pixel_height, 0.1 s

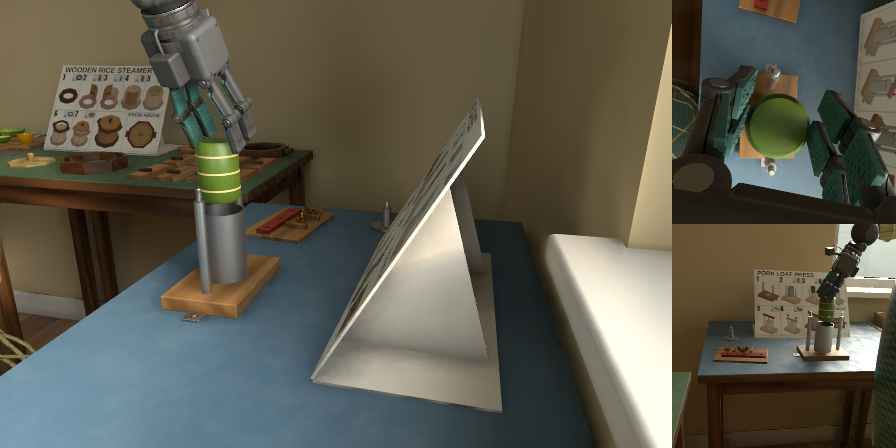R -156 101 694, 20 89 41, 90 0 -44, 56. Base. Camera 329, 0 32 95, 100 0 0

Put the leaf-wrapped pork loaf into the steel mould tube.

R220132225500499500498 B500500500
